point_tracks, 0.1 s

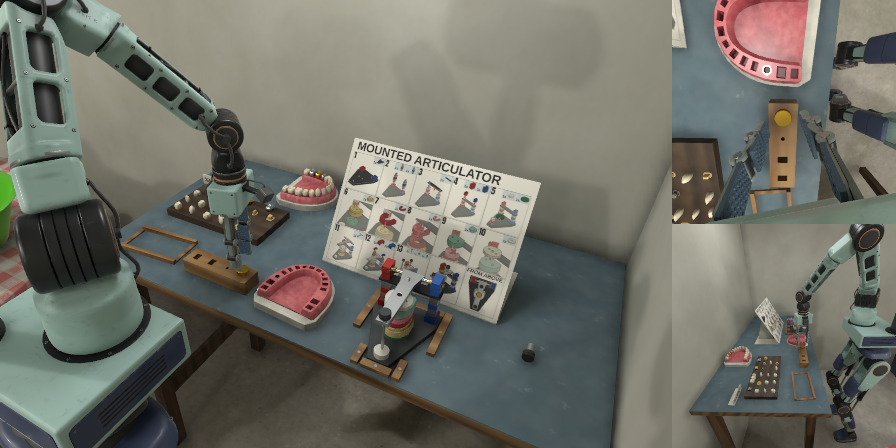R -205 62 1068, 0 83 55, -21 54 -82, 46. Base. Camera 1586, 1 -83 -56
0: (233.2, 204.2, 1.002)
1: (245.2, 243.1, 1.095)
2: (233.8, 261.2, 1.041)
base: (0.000, 0.000, 0.000)

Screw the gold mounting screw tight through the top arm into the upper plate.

0: (234.2, 208.2, 1.008)
1: (245.9, 246.6, 1.102)
2: (234.5, 264.7, 1.048)
